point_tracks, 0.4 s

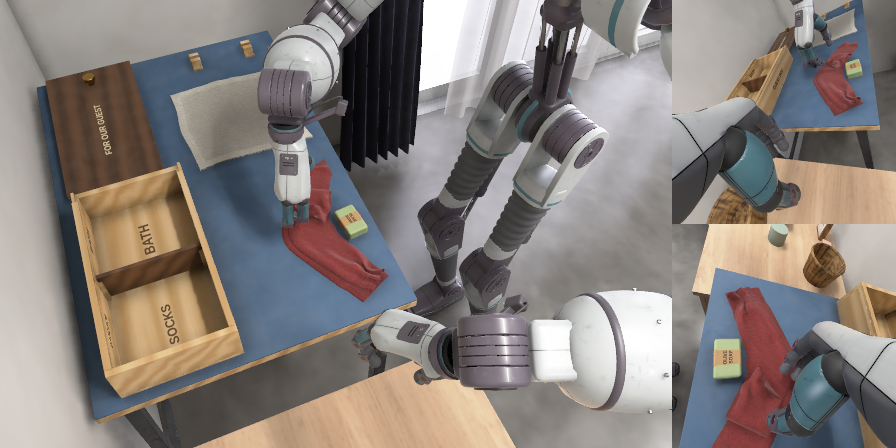R -69 -56 1238, 5 27 96, -10 96 -26, 58, tips 21 19 154, 30 97 154, 6 97 155. L 99 216 944, 0 59 81, 84 43 -32, 52, tips 21 -22 153, 30 -94 154, 6 -94 154. Camera 1038, 0 -59 -80
0: (294.6, 175.3, 1.123)
1: (303.2, 177.4, 1.249)
2: (298.8, 213.7, 1.228)
3: (0.021, 0.019, 0.154)
4: (0.030, 0.097, 0.154)
5: (0.006, 0.097, 0.155)
10: (406.2, 327.4, 0.847)
11: (419.6, 373.9, 0.933)
12: (379.0, 350.5, 0.956)
13: (0.021, -0.022, 0.153)
14: (0.030, -0.094, 0.154)
15: (0.006, -0.094, 0.154)

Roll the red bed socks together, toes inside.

0: (300.1, 141.7, 1.162)
1: (305.6, 171.0, 1.279)
2: (300.1, 198.7, 1.230)
5: (0.006, 0.098, 0.154)
10: (406.4, 326.9, 0.848)
11: (420.0, 373.6, 0.933)
12: (379.2, 350.2, 0.956)
13: (0.022, -0.022, 0.153)
